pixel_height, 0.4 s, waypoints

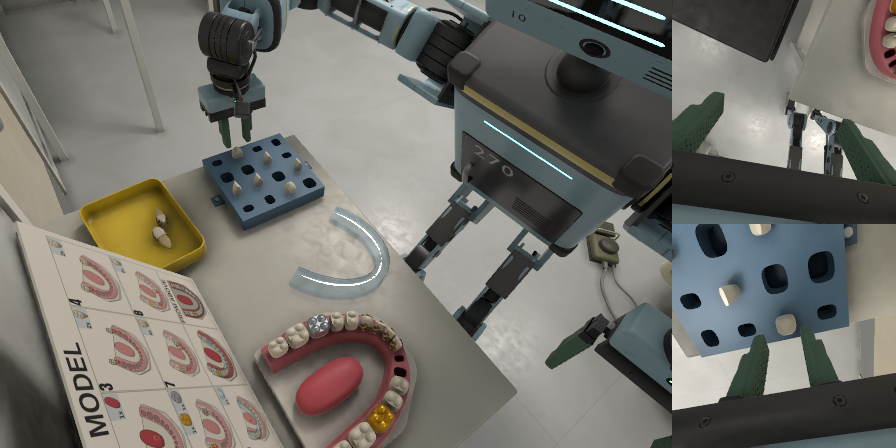R -136 566 638, 0 100 1, -83 0 -56, 32. L 340 420 113, 0 100 0, -68 0 74, 110. Base. Camera 644, 9 79 61, 99 -12 0

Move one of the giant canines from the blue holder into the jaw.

R236149046500500500500 L606400224 B500500500
